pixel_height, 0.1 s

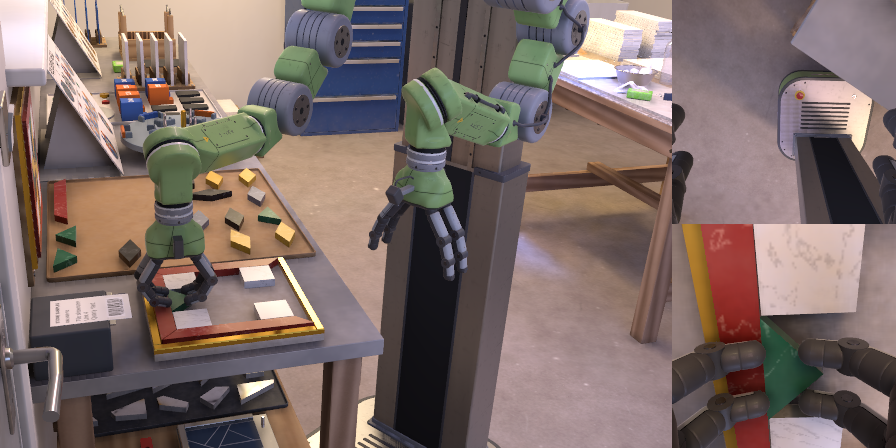R -232 654 1157, 0 100 0, 95 0 30, 18, tips 18 -18 130, 18 16 131, -18 17 131, -18 -18 130. L 156 545 1152, 0 100 0, -76 0 65, 126, tips 18 74 147, 18 -74 147, -18 -74 147, -18 74 147. Base. Camera 682, 2 40 92, 100 -5 0

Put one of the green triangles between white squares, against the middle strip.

R176300029500500500501t500499500i500501500m500501500r500499500 L416252137 B500500500
